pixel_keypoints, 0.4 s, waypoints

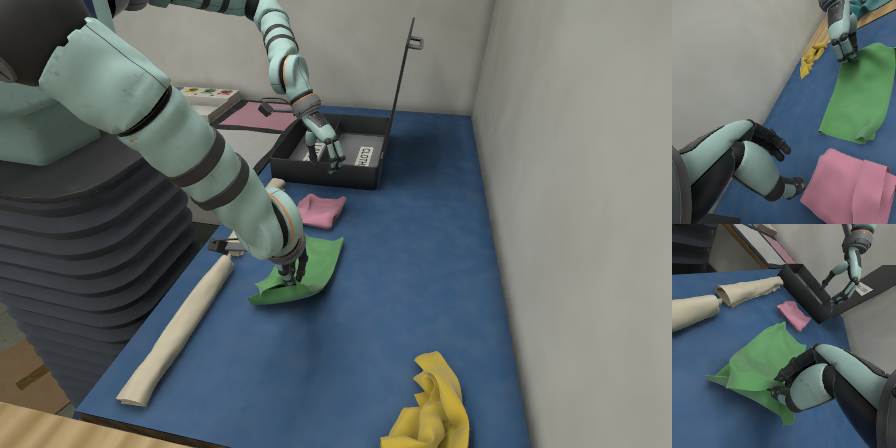R -75 94 669, -2 84 54, 27 -52 81, 0, tips 13 36 102, 18 47 104, 3 45 103. L -27 -127 860, 3 83 56, -76 -34 54, 33, tips 12 -17 104, 18 -63 105, 3 -63 105. Base. Camera 527, 0 -81 -58

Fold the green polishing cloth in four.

R451492500453587500457576500t501507497i499495498m500499500 L484331500479408498495416502t500500500i500500500m500500500 B500500500
